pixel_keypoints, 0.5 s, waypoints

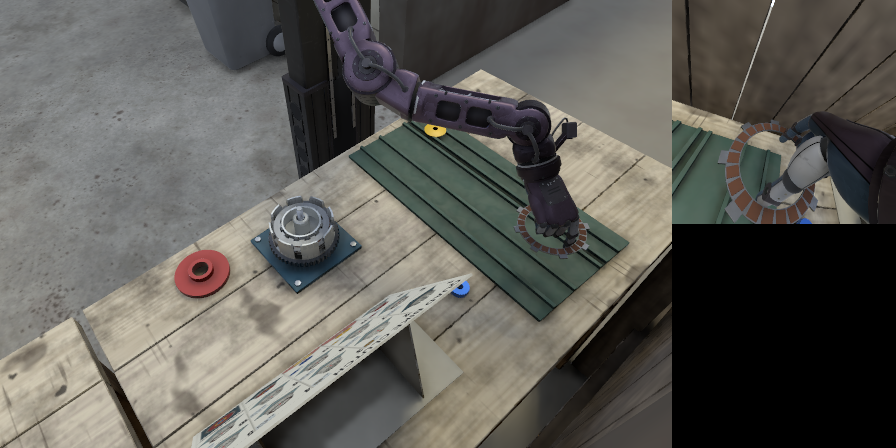R 373 11 796, 19 57 80, 33 73 -60, 46, tips 12 -5 105, 18 73 108, 5 34 54, -8 32 50, -18 32 46. Base. Camera 792, -5 -62 -78

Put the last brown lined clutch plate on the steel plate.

R728418459695462472731514460t499488496i501512498m500500500r500500500l501501500 B500500500
